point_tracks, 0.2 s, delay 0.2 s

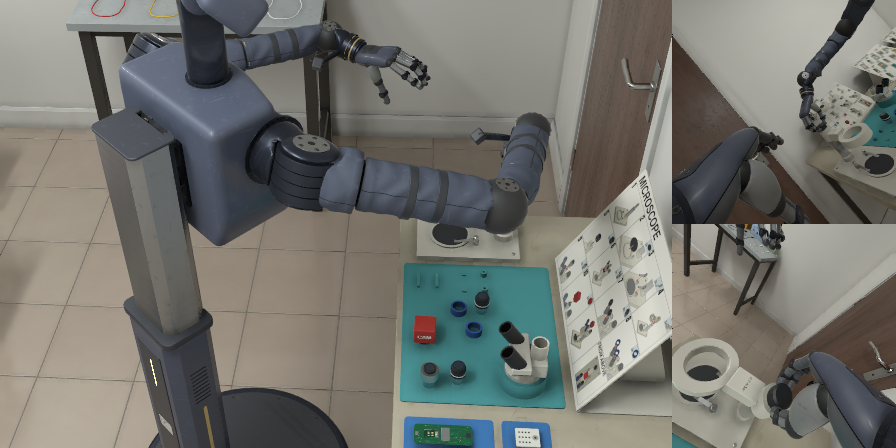R 376 -103 2038, 3 75 66, 5 -66 75, 27, tips 15 26 124, 24 68 125, 6 69 124, -10 40 62, -21 40 56. L 155 -305 2181, 59 76 26, -62 21 76, 96, tips 15 12 123, 21 -106 124, 4 -106 125, -13 -107 122, -28 -104 102. Base. Camera 2255, -3 -75 -66
0: (514.4, 130.1, 1.959)
1: (510.3, 182.4, 2.020)
2: (508.3, 168.7, 2.056)
3: (0.015, 0.026, 0.124)
4: (0.024, 0.068, 0.125)
5: (0.006, 0.069, 0.124)
6: (-0.010, 0.040, 0.062)
7: (-0.021, 0.040, 0.056)
10: (371.9, 48.5, 2.149)
11: (385.4, 98.6, 2.225)
12: (419.1, 82.6, 2.137)
13: (0.015, 0.012, 0.123)
14: (0.021, -0.106, 0.124)
15: (0.004, -0.106, 0.125)
16: (-0.013, -0.107, 0.122)
17: (-0.028, -0.104, 0.102)
base: (0.000, 0.000, 0.000)

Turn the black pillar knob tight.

0: (514.3, 129.8, 1.959)
1: (505.1, 179.0, 2.028)
2: (512.3, 171.1, 2.048)
3: (0.018, 0.052, 0.116)
4: (0.022, 0.055, 0.122)
5: (0.006, 0.057, 0.120)
6: (-0.010, 0.041, 0.058)
7: (-0.021, 0.039, 0.053)
10: (371.9, 48.5, 2.150)
11: (385.4, 98.6, 2.226)
12: (419.1, 82.6, 2.138)
